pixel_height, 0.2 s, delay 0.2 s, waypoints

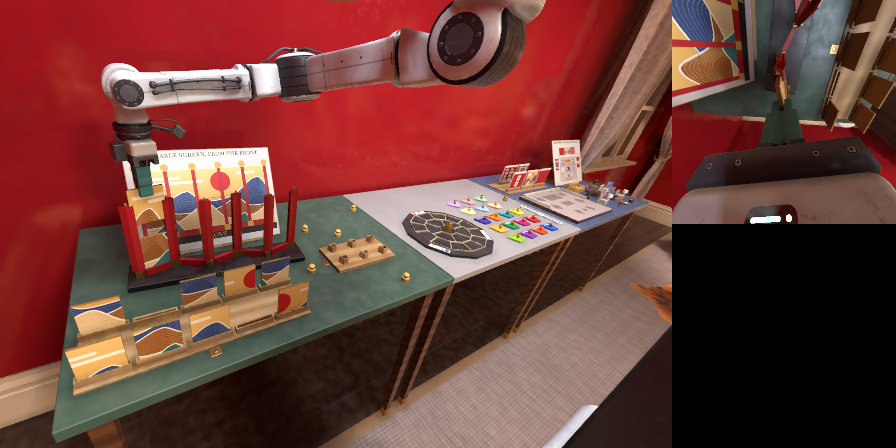R -403 326 664, 1 100 0, 74 -1 -67, 4. Base. Camera 570, 6 47 88, 99 -13 0

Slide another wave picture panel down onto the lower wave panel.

R146203208500500500496 B500500500
